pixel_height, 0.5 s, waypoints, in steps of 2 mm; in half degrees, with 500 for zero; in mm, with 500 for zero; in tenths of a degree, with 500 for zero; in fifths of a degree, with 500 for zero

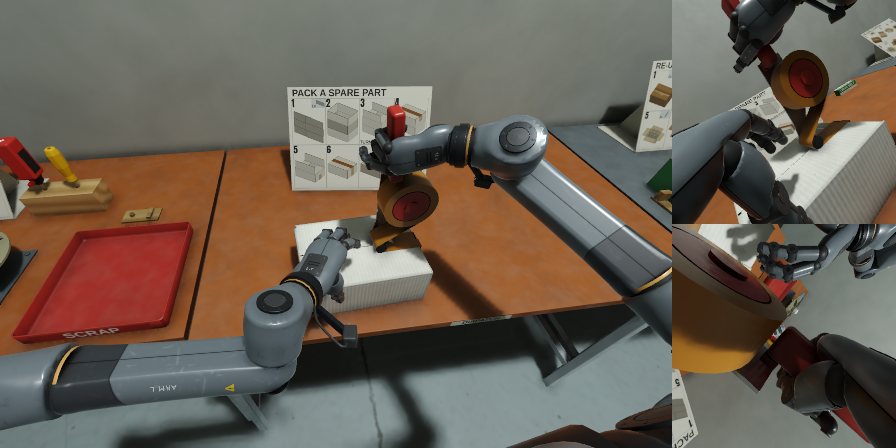R 78 293 500, -47 8 88, -85 24 -47, 0, tips 30 73 98, 26 78 124, 6 31 75, -11 24 73. L 17 472 339, 29 86 42, -21 48 -85, 88, tips 17 6 124, 28 -99 125, 6 -99 125, -17 -99 121. Base. Head -14 46. Camera 1443, 0 72 70, 100 0 0

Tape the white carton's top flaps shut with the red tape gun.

R378139575500500500500t503519478i499494500m500501496r500498497 L359288474523520506500t500500500i500500500m500500500r500500500 B500500500
